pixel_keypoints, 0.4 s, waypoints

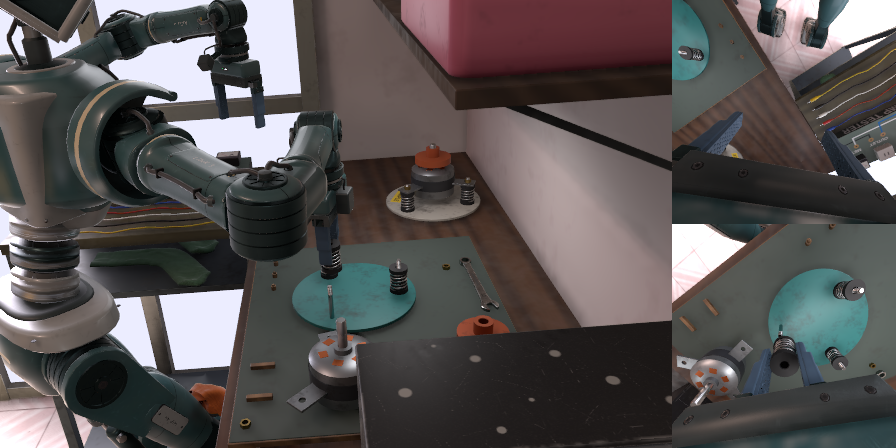R -11 46 1061, 8 90 44, 27 -44 86, 33. L -200 -225 1343, 7 90 44, -73 -26 64, 110. Base. Camera 1455, -6 -90 -44

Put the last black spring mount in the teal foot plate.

R483441499486549504493531495 L397255501
